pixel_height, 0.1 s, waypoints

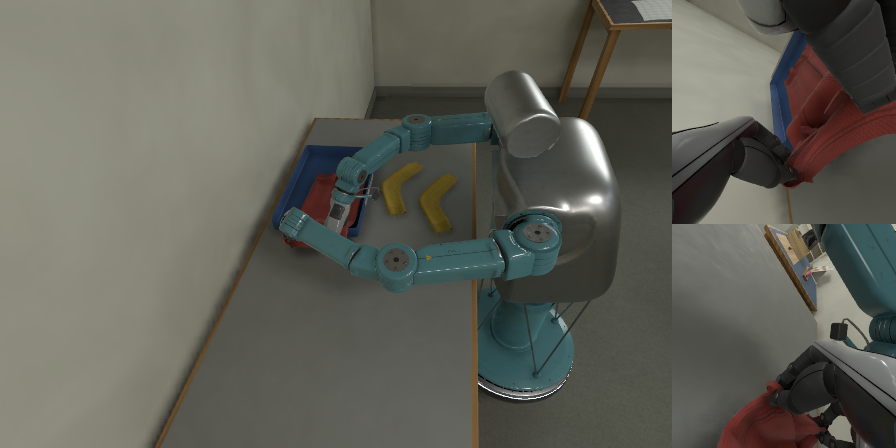R -113 874 774, -24 96 13, -42 1 -91, 0, tips 15 37 125, 22 51 126, 5 47 125. L -250 877 807, -40 91 8, 1 9 -100, 0, tips 15 -39 125, 22 -54 126, 5 -50 127. Base. Camera 962, -9 72 69, 99 12 0

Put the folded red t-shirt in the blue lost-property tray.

R332234107500500500500t505538481i496474487m500488493 L287230105504500497500t504463481i497523488m500515492 B500500500
